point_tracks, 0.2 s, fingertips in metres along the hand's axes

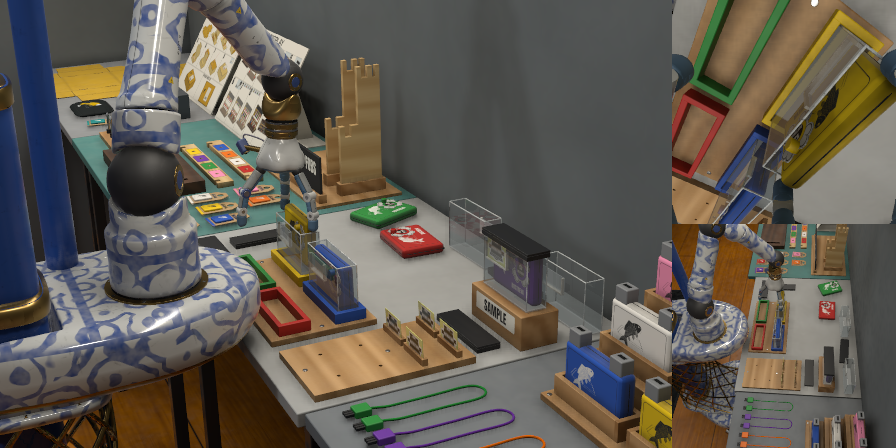R -103 -17 1903, -3 95 31, 91 -10 41, 134, tips 0 -72 148, 67 37 147, -66 37 147. Base. Camera 780, -4 -93 -35
0: (279.9, 150.6, 1.866)
1: (239.2, 218.0, 1.872)
2: (317.0, 210.1, 1.934)
3 thumb: (0.000, -0.072, 0.148)
4 index: (0.067, 0.037, 0.147)
5 middle: (-0.066, 0.037, 0.147)
base: (0.000, 0.000, 0.000)

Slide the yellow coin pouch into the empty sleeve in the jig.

0: (281.4, 149.5, 1.866)
1: (241.0, 216.6, 1.872)
2: (317.0, 209.5, 1.934)
3 thumb: (0.000, -0.073, 0.148)
4 index: (0.064, 0.037, 0.148)
5 middle: (-0.064, 0.037, 0.149)
